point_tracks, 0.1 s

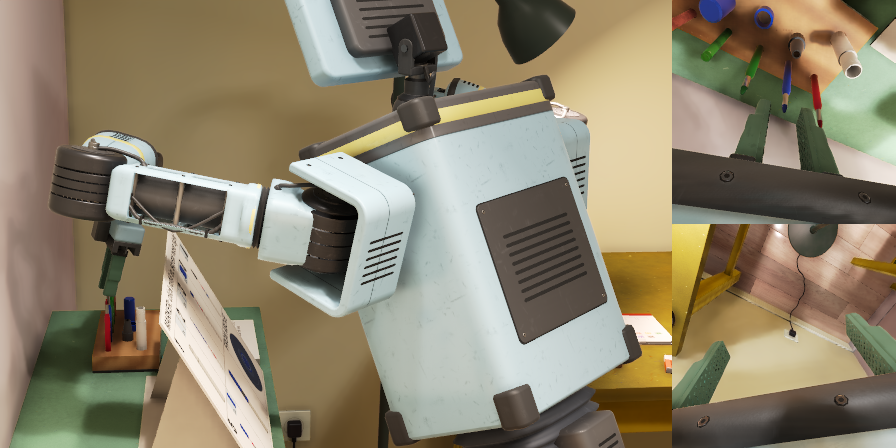R 146 -57 2262, -2 96 28, -66 20 -72, 110. L -384 104 1822, -26 95 18, 39 28 -88, 26. Base. Camera 762, 3 -96 -29
0: (407.1, 139.4, 2.228)
1: (423.6, 190.1, 2.309)
2: (385.3, 201.3, 2.215)
10: (123.5, 216.9, 1.801)
11: (110.0, 288.9, 1.802)
12: (104.4, 280.0, 1.843)
base: (0.000, 0.000, 0.000)

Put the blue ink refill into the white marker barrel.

0: (407.1, 139.4, 2.228)
1: (423.6, 190.1, 2.309)
2: (385.3, 201.4, 2.215)
10: (123.7, 225.0, 1.805)
11: (110.3, 296.8, 1.806)
12: (104.6, 287.7, 1.847)
